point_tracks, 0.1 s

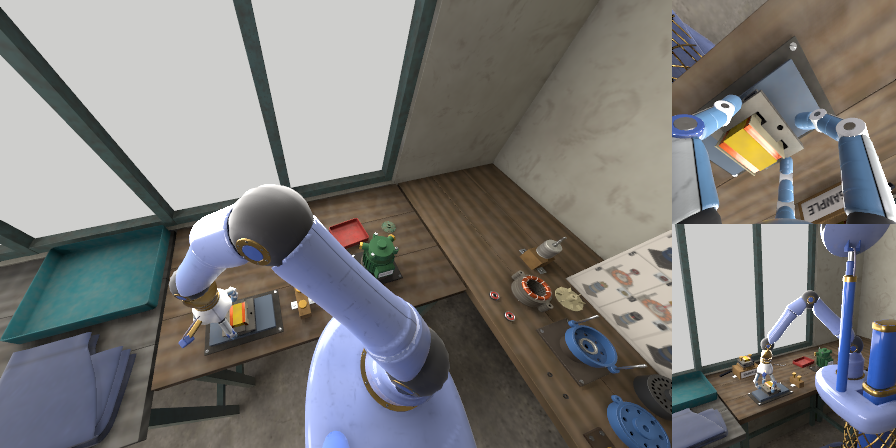R -332 276 666, -12 62 77, -68 -62 39, 79, tips 0 -61 146, 19 11 142, -49 32 146. Base. Camera 755, 0 -61 -79
0: (209.5, 302.8, 0.573)
1: (230.3, 330.7, 0.647)
2: (214.2, 304.3, 0.686)
3: (0.000, -0.061, 0.146)
4: (0.019, 0.011, 0.142)
5: (-0.049, 0.032, 0.146)
base: (0.000, 0.000, 0.000)

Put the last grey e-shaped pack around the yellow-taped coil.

0: (212.1, 301.9, 0.574)
1: (231.5, 327.7, 0.650)
2: (217.8, 305.5, 0.683)
3: (0.001, -0.038, 0.145)
4: (0.019, 0.011, 0.141)
5: (-0.030, 0.004, 0.142)
